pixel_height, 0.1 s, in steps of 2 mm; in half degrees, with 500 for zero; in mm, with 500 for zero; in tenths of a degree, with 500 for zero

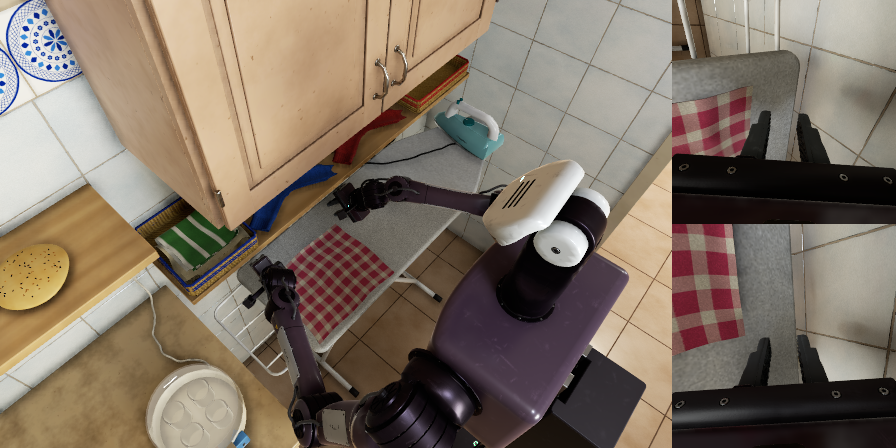R -23 1173 904, -55 75 37, -55 -66 51, 28. L -229 1174 676, -36 74 56, -55 -66 51, 28. Base. Camera 2140, -1 81 58, 100 2 0

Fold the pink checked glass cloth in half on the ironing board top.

R338211485503499500508 L265274485500501503508 B500500500
